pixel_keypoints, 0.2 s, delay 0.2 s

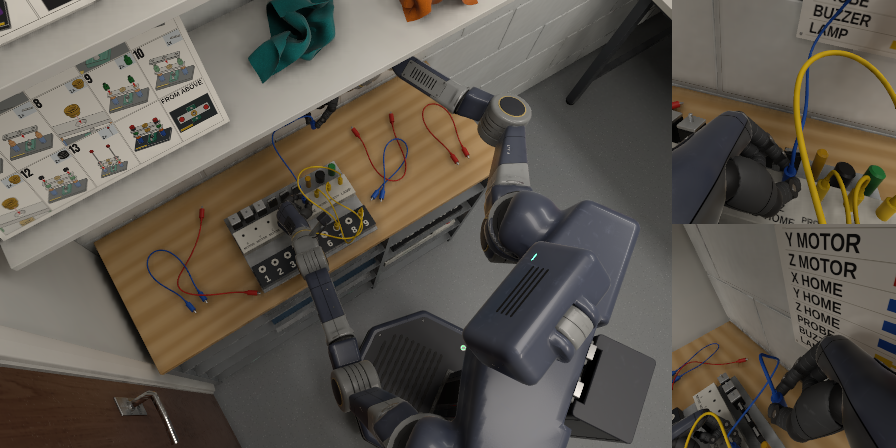R -54 -252 1338, -31 84 44, -90 -41 13, 2, tips 15 35 124, 16 58 125, 7 45 63, -10 43 56, -22 42 51. L -87 -64 1474, 29 -43 85, 86 50 -4, 1, tips 17 -36 124, 16 -59 126, 6 -45 63, -10 -43 56, -22 -42 51. Base. Camera 1444, 1 -32 -95

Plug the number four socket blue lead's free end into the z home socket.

R492275500480347500474344500t502517494i502484494m500500500r500500500l501499500 L452495509470469508466465508t500477491i505525489m500500500r500501500l501500501 B500500500
